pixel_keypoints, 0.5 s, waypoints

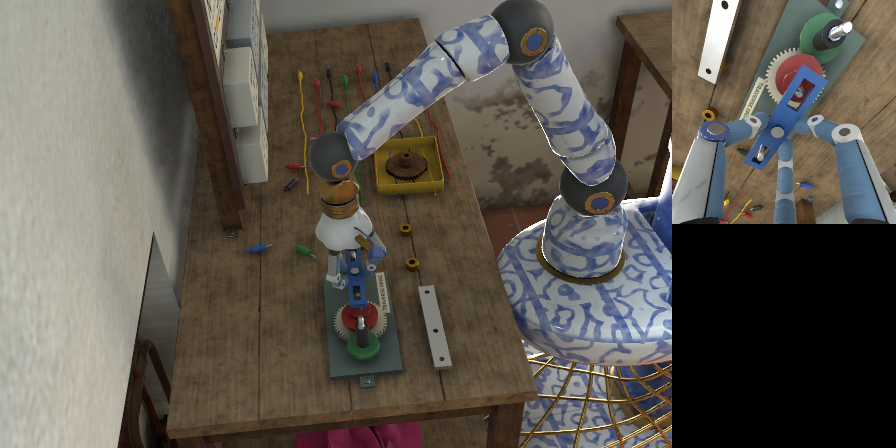R 24 83 1302, 11 73 67, -99 12 3, 29, tips 0 -28 147, 16 12 144, -16 12 144. Base. Camera 1037, -8 -74 -67

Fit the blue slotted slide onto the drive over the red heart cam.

R506501505523575505504579505t500510497i498495498m504495498 B500500500
